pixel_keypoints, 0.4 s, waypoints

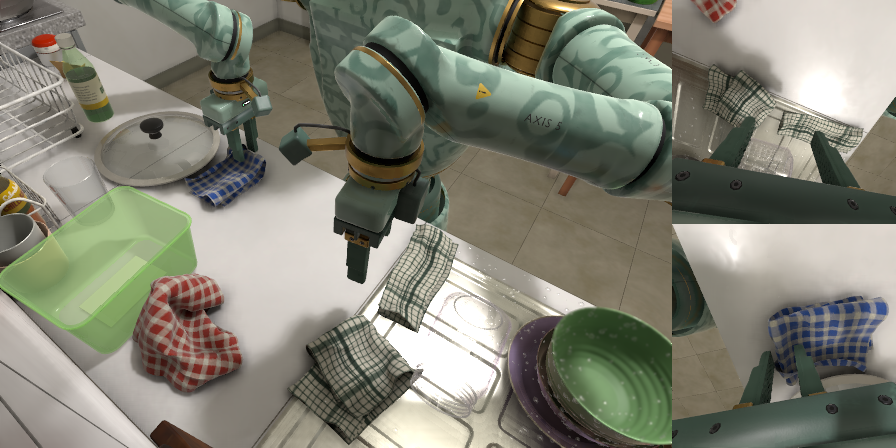R -169 -139 744, -2 66 75, -59 60 -54, 25. L 40 28 468, -2 66 75, 43 -67 61, 67. Base. Camera 810, 2 -66 -75

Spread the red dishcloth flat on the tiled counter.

R394266420414354433398375427 L456425462473498482447597455 B500500500
